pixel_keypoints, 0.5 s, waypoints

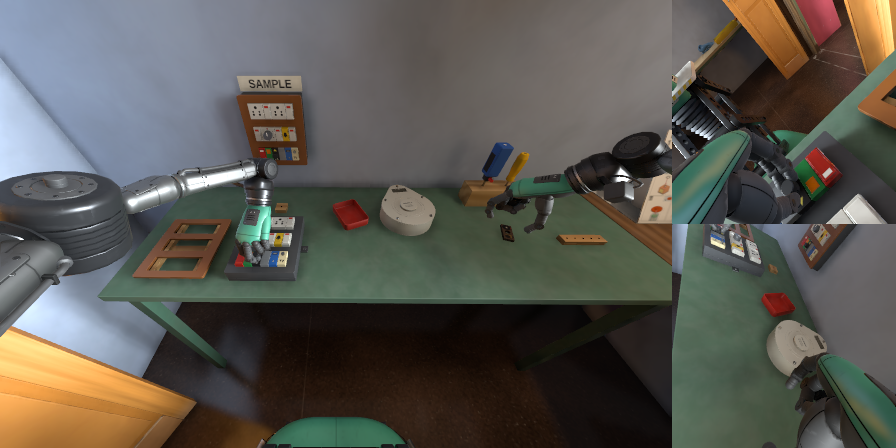R 416 -5 540, 1 74 68, -77 -42 48, 43, tips 15 7 119, 15 86 119, 6 44 74, -10 40 66, -22 39 59. L -211 78 596, 1 72 69, 18 -68 71, 10, tips 17 -33 125, 25 -58 125, 7 -58 125, -10 -42 56, -22 -41 51. Base. Head 0 38. Camera 539, 0 -72 -69

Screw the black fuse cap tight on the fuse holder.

R701431498684503503658489496t500500500i500500500m500500500r500500500l500500500 L407492497421534502419550492t500502500i500497500m500497500r500501500l501501501 B500500500
